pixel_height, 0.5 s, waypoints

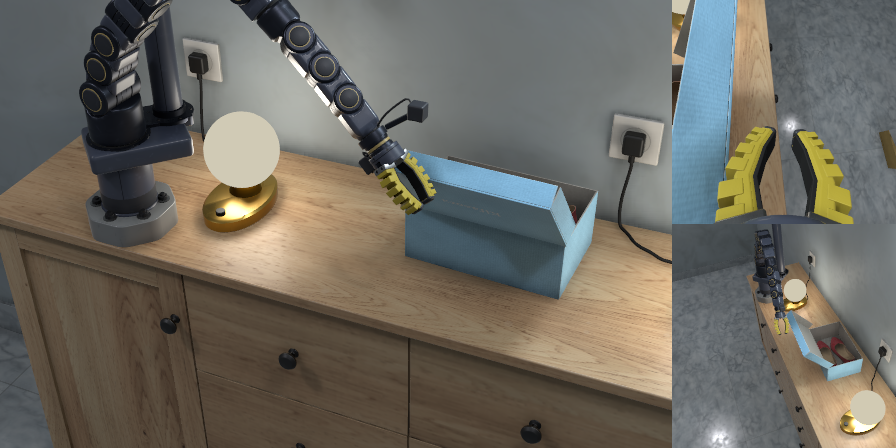R 92 809 1243, 58 70 -42, -59 0 -81, 17. Camera 1052, -2 57 82, 100 3 0

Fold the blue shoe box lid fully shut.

R446143280500483500498
